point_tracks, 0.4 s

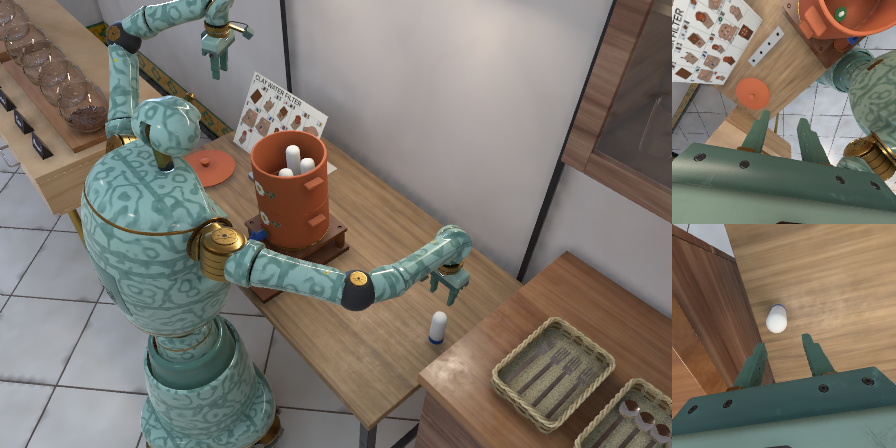R 288 190 1531, 1 69 72, -66 -54 52, 50. L -334 -441 1629, -10 67 74, -32 68 -66, 39. Base. Camera 1429, -1 -70 -72
0: (447.4, 264.9, 1.445)
1: (451.2, 301.1, 1.513)
2: (431.7, 285.6, 1.550)
10: (217.0, 31.6, 1.540)
11: (214.4, 75.0, 1.609)
12: (223.7, 64.6, 1.648)
base: (0.000, 0.000, 0.000)

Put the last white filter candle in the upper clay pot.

0: (446.6, 280.4, 1.465)
1: (450.6, 315.5, 1.533)
2: (431.7, 299.6, 1.571)
10: (217.0, 31.6, 1.541)
11: (214.4, 74.9, 1.610)
12: (223.7, 64.6, 1.649)
